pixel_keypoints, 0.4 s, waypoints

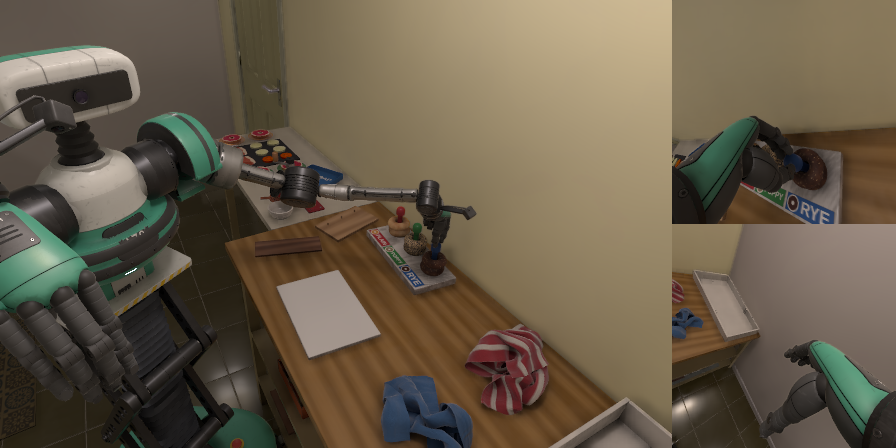R -234 106 390, 0 84 55, 85 29 -44, 96, tips 15 -12 123, 21 106 124, 4 106 125, -13 107 122, -28 104 102. L 290 48 1214, 0 83 56, -50 48 -72, 13, tips 15 -32 124, 23 -60 125, 6 -61 125, -10 -41 61, -22 -40 55. Base. Camera 841, 0 -83 -55

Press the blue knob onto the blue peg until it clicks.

R196509500 L609453480600515477604503485t500508500i500492500m500491500r500500502l500500501 B500500500
